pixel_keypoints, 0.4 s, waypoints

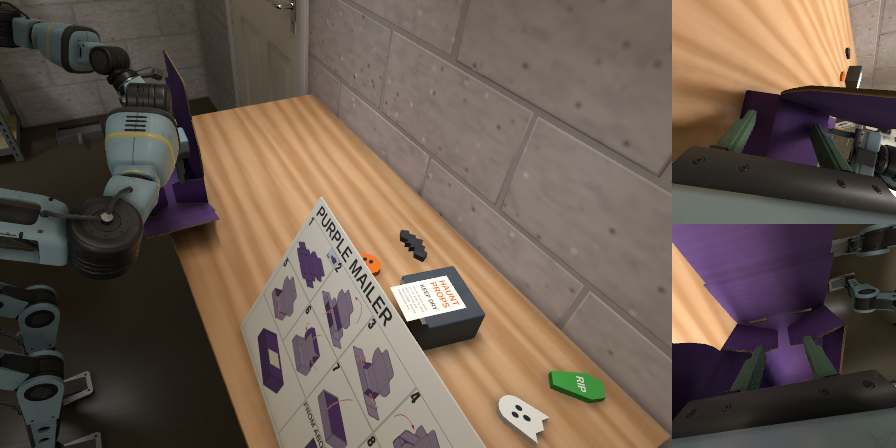R -381 -99 964, -15 62 77, -87 28 -40, 53. L -446 -249 1111, 60 79 12, 37 -14 -92, 75. Base. Camera 677, 6 -74 -67

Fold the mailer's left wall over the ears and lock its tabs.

R323378506349433506313445503 L294309462332367510327364498 B500500500
